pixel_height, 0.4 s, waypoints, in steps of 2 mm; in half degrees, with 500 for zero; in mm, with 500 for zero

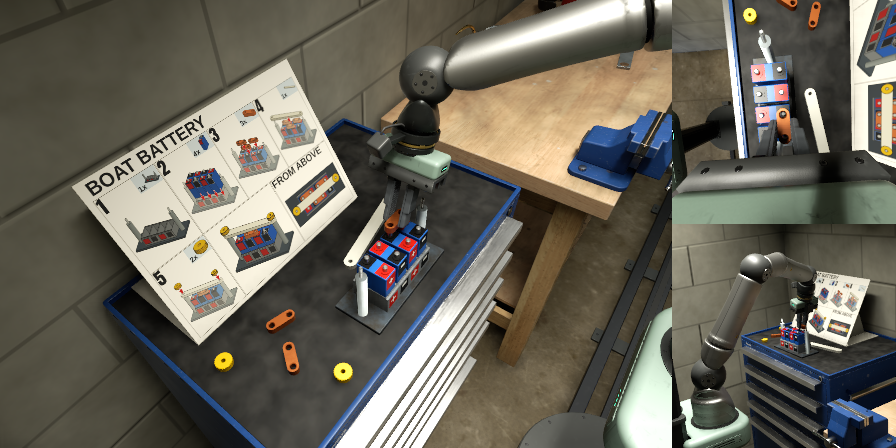R 64 525 515, -18 96 -22, -79 0 61, 17. Camera 1603, -5 72 69, 100 7 0

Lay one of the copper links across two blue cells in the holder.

R396219534500499500483
